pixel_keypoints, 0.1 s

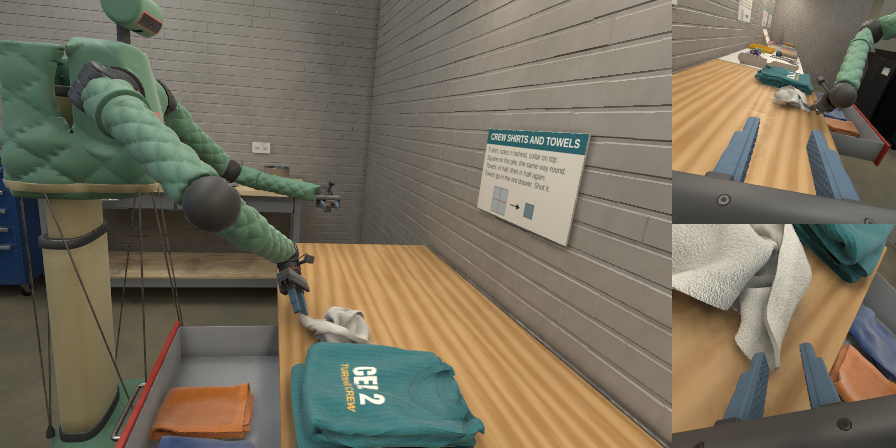R -105 255 1192, 28 76 -58, -45 -43 -78, 30. L -22 -71 1740, 17 32 -93, -98 -2 -19, 45. Base. Camera 1387, 7 -97 -24

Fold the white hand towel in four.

R456580496469634496460628496 L490463500487474500501474500 B500500500
